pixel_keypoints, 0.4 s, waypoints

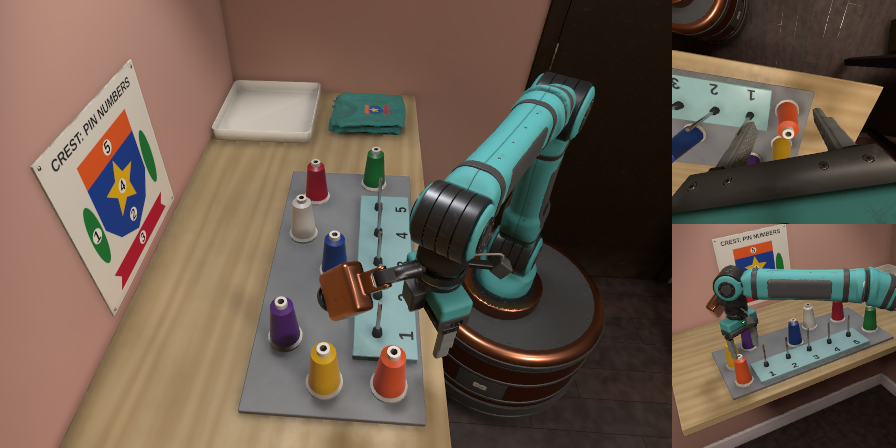R 142 159 722, 1 73 69, 31 65 -69, 78. Camera 787, 0 -73 -69

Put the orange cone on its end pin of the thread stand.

R566601506546636505571714505
